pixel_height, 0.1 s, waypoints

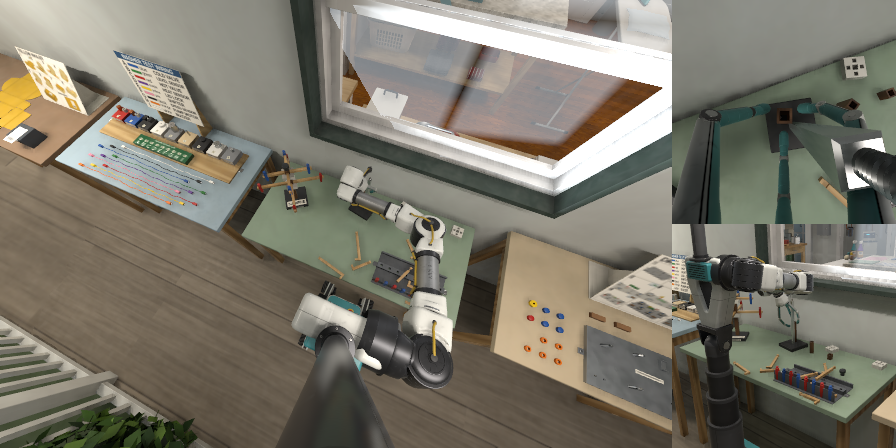R 152 1037 618, 31 90 31, 31 21 -93, 48, tips 0 -31 200, 26 15 199, -26 15 200. Base. Camera 1180, 0 92 38, 100 0 0

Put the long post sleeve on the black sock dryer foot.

R364190138500501501501t500500500i500500500m500500500 B500500500
